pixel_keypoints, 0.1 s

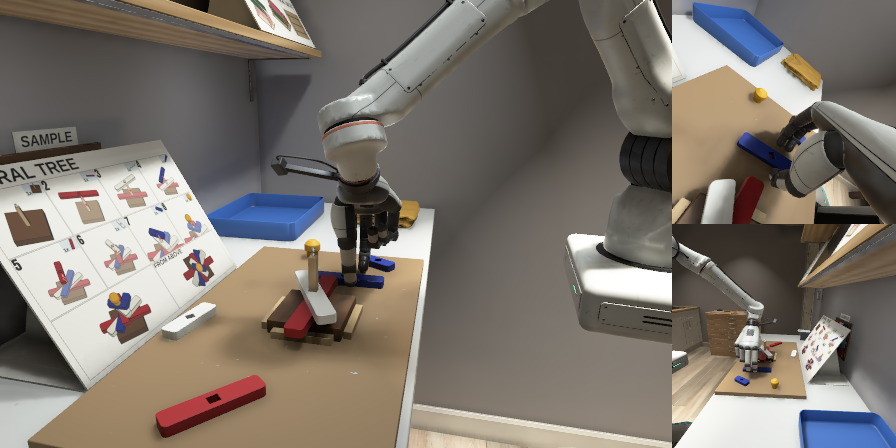R 32 81 822, 1 96 28, 22 -27 94, 43, tips 21 34 176, 34 99 177, 9 99 178, -14 57 94, -31 55 85. Base. Camera 354, 0 -96 -28

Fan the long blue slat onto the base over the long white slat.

R517475503514578507520561498t500504500i500497500m499495500r500500499l500500500
